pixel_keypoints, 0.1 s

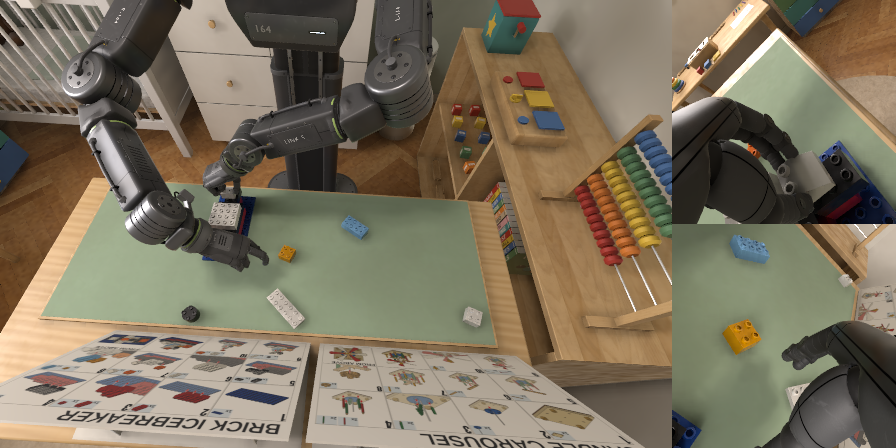R -204 74 663, -3 51 86, 100 5 0, 81, tips 13 -10 103, 20 88 105, 6 90 106, -9 34 55, -18 33 49. L -266 -83 750, -3 52 86, 100 6 0, 26, tips 13 -20 104, 20 -59 105, 6 -59 105, -9 -36 47, -18 -35 43. Base. Camera 700, 3 -51 -86

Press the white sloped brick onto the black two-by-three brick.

R390508500t500500500i500502500m500500500r500500500l500500500 L378401516398452513386451513t503473490i498513496m499514495r500500500l500500500 B500500500
